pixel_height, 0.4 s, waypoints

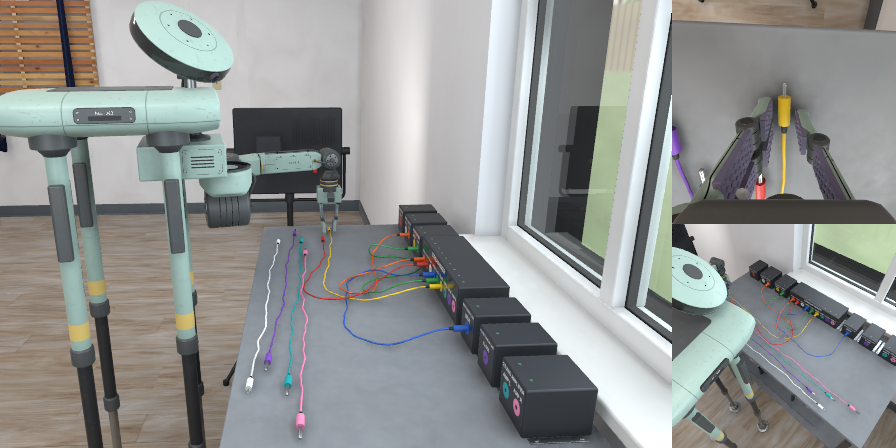R -25 578 1907, 0 100 0, 99 0 10, 23. Base. Camera 597, 0 29 96, 100 0 0

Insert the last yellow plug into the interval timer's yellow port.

R328226020500500500477 B500500500
